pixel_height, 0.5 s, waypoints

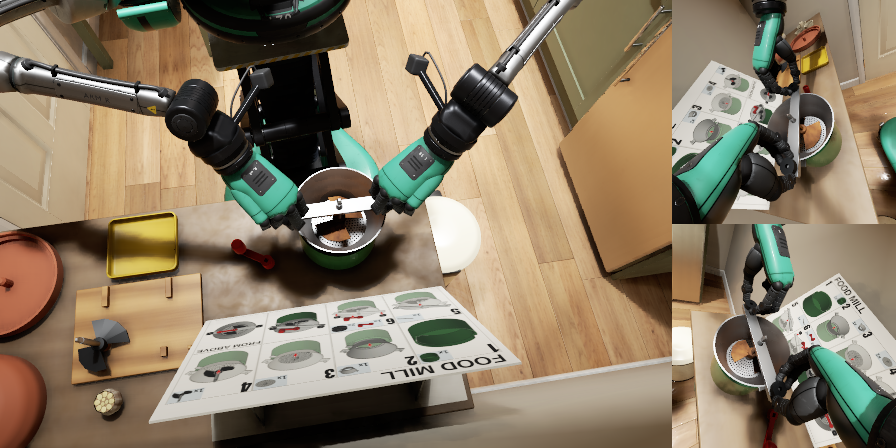R -84 660 275, 0 100 0, 78 0 -62, 16, tips 15 31 124, 24 64 125, 6 60 124, -10 41 57, -22 41 51. L 94 662 301, 2 100 2, 81 -2 59, 16, tips 13 -29 125, 25 -61 126, 6 -60 124, -9 -40 58, -21 -40 53. Base. Camera 800, 0 93 36, 100 0 0

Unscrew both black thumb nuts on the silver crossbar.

R281210140500405500485t503518495i499491498m500495498r500502499l500500500 L392195139499405500485t505480494i498509497m500504498r499498498l500499498 B500500500
